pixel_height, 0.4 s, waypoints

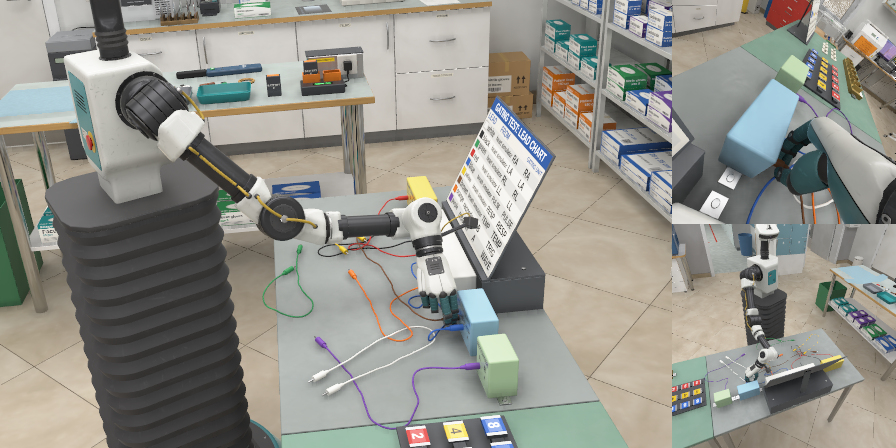R 187 931 1418, 11 99 0, 8 -1 -100, 5, tips 12 38 124, 23 59 126, 8 57 125, -10 42 56, -22 41 51. Base. Camera 969, -3 44 90, 100 6 0

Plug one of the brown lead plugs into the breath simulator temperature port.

R451313040501499498495t506531486i498484494m498485492r500500500l500500500 B500500500
